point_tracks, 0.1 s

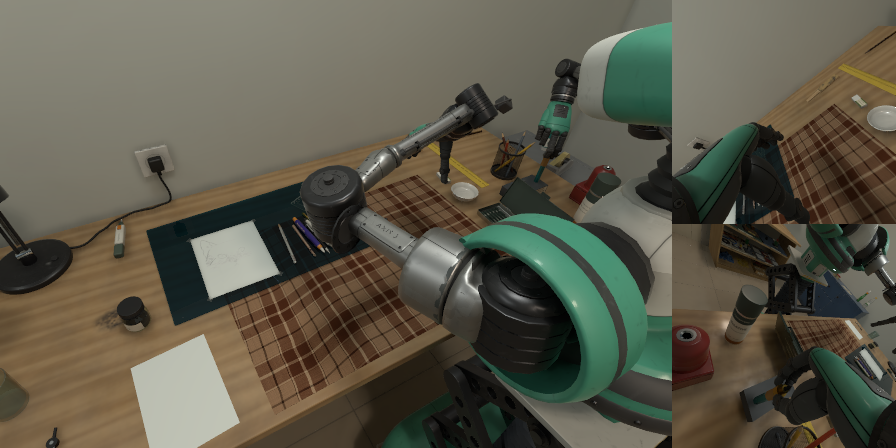R 621 -209 1111, 0 72 69, -39 63 -67, 10, tips 15 35 124, 24 59 125, 6 60 124, -10 41 57, -22 41 52. L 216 -138 897, -1 73 68, 48 60 -64, 96, tips 15 12 123, 21 -106 124, 4 -106 125, -13 -107 122, -28 -104 102. Base. Camera 738, 1 -73 -68
0: (565.5, 113.1, 1.028)
1: (548.5, 148.6, 1.121)
2: (548.3, 153.8, 1.101)
3: (0.015, 0.035, 0.124)
4: (0.024, 0.059, 0.125)
5: (0.006, 0.060, 0.124)
6: (-0.010, 0.041, 0.057)
7: (-0.022, 0.041, 0.052)
10: (436.8, 117.1, 0.815)
11: (443.2, 177.1, 0.860)
12: (412.0, 152.1, 0.934)
13: (0.015, 0.012, 0.123)
14: (0.021, -0.106, 0.124)
15: (0.004, -0.106, 0.125)
16: (-0.013, -0.107, 0.122)
17: (-0.028, -0.104, 0.102)
base: (0.000, 0.000, 0.000)

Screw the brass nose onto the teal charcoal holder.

0: (566.5, 113.3, 1.028)
1: (550.9, 150.3, 1.115)
2: (547.2, 152.6, 1.106)
3: (0.017, 0.055, 0.116)
4: (0.021, 0.048, 0.121)
5: (0.005, 0.052, 0.120)
6: (-0.010, 0.041, 0.056)
7: (-0.021, 0.041, 0.051)
10: (437.2, 117.1, 0.815)
11: (443.5, 177.1, 0.860)
12: (412.3, 152.1, 0.934)
